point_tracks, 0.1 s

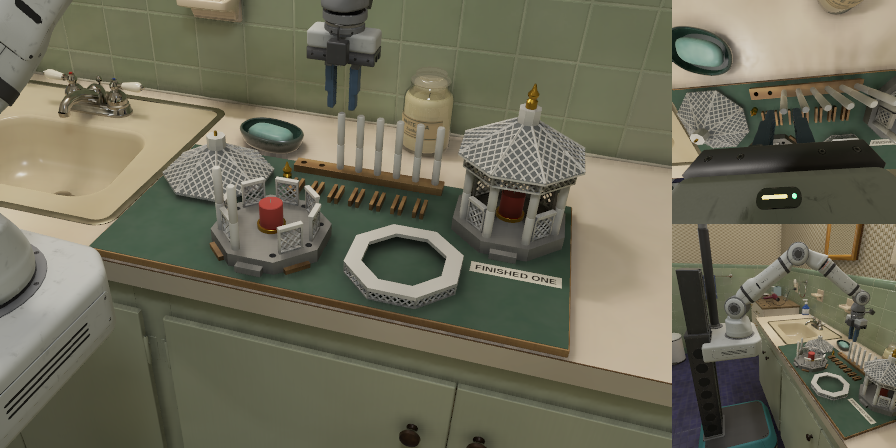R 11 -206 1117, -2 82 57, 96 18 -23, 25. Base. Camera 1413, 2 -83 -56
0: (343.7, 28.5, 1.049)
1: (328.5, 97.7, 1.122)
2: (354.5, 101.5, 1.112)
base: (0.000, 0.000, 0.000)

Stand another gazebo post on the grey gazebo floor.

0: (343.0, 33.7, 1.053)
1: (327.9, 102.3, 1.126)
2: (353.8, 106.1, 1.116)
